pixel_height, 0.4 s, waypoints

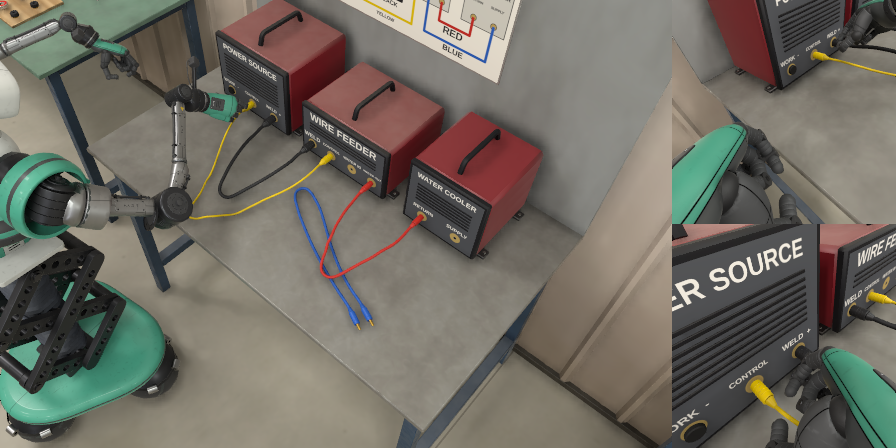R -294 1300 1464, 7 73 67, 98 6 -17, 14, tips 17 27 106, 17 67 108, 6 44 74, -10 40 66, -22 40 59. L -641 1291 1564, 15 90 -40, -92 -1 -38, 12, tips 17 -27 106, 18 -66 107, 6 -44 75, -10 -40 66, -21 -39 60. Base. Camera 1398, 1 79 61, 100 -2 0

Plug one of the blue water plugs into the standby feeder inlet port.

R225104107516452489501t500500500i500500500m500500500r500500500l500500499 L122079107500501501501t500500500i500499500m500500500l500500500 B500500500
